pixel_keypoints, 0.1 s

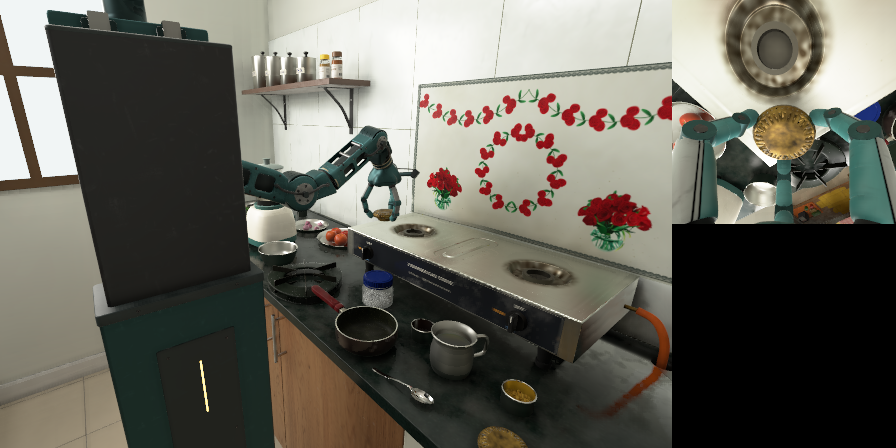R 151 -34 1080, 5 94 33, -55 30 -78, 67, tips 0 -42 152, 37 21 152, -36 21 152. Base. Camera 503, 0 -95 -30

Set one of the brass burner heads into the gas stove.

R560418493567469492557480507t500508498i488494498m511494498 B500500500
